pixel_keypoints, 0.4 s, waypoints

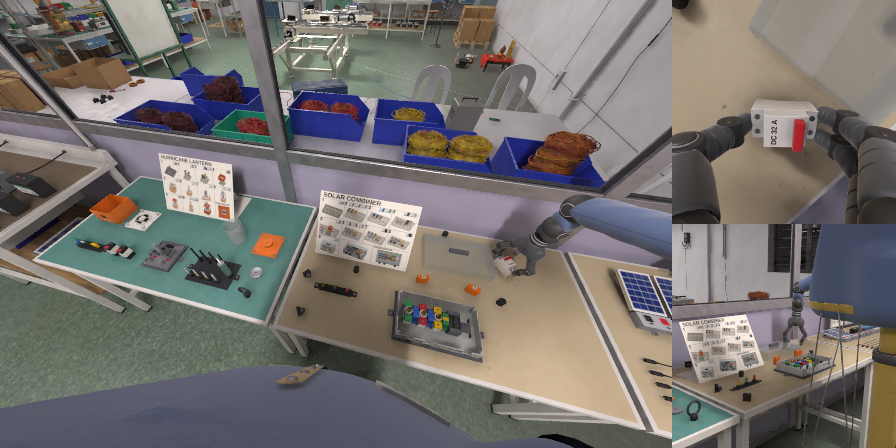R 744 170 970, -1 60 80, -32 -76 57, 70, tips 0 -46 176, 15 46 178, -15 46 178. Base. Camera 906, -1 -64 -77

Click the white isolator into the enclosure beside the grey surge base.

R690533486678565492665543483t500536490i500471494m500470494 B500500500
